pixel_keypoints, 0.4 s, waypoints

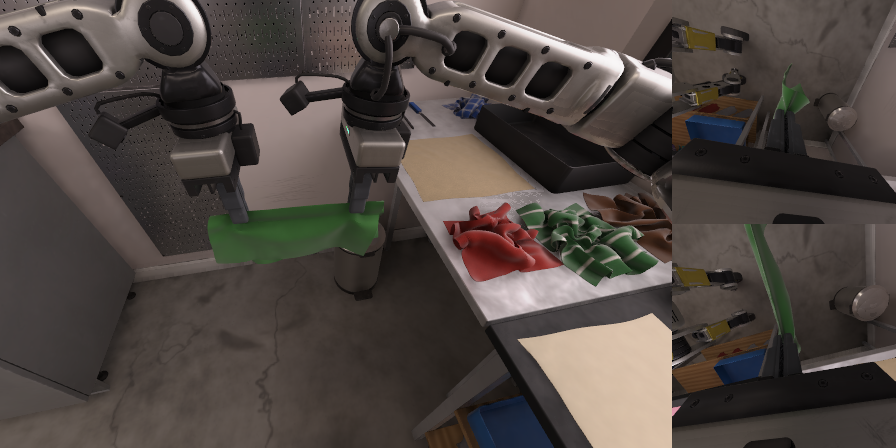R 29 -31 388, -8 71 70, -14 -71 70, 2. L -130 -17 370, 3 71 71, -14 -70 70, 2. Base. Head -8 45. Camera 437, 0 -71 -71

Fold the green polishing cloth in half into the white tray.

R536342500523475496519457504 L372352500405470505402489496 B507500406
